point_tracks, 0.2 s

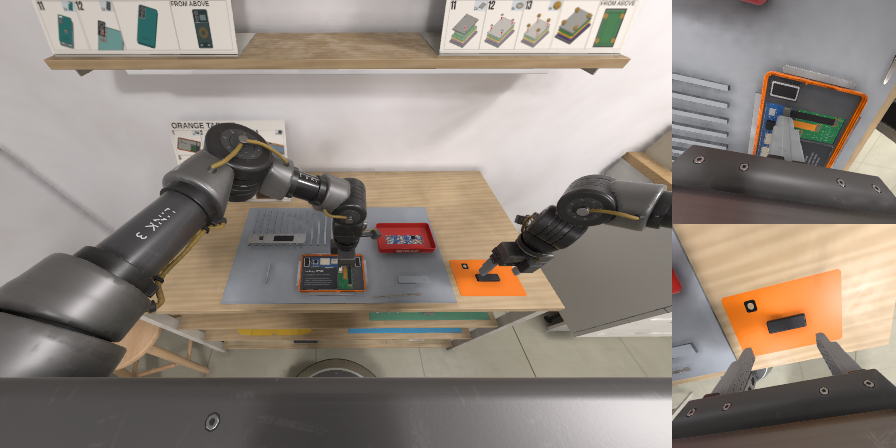R 471 135 643, 0 62 79, 100 -1 0, 86. L 29 123 720, 0 61 80, 0 80 -61, 0. Base. Head 0 52. Camera 670, 0 -61 -79
0: (527.3, 247.8, 0.549)
1: (480.8, 270.1, 0.643)
2: (517.5, 269.7, 0.643)
10: (345.4, 241.1, 0.624)
11: (344.0, 264.2, 0.713)
12: (343.9, 258.6, 0.726)
base: (0.000, 0.000, 0.000)
head: (0.000, 0.908)

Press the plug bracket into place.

0: (527.3, 247.8, 0.549)
1: (480.8, 270.1, 0.643)
2: (517.5, 269.8, 0.643)
10: (345.5, 241.5, 0.627)
11: (344.1, 264.6, 0.716)
12: (343.9, 259.0, 0.728)
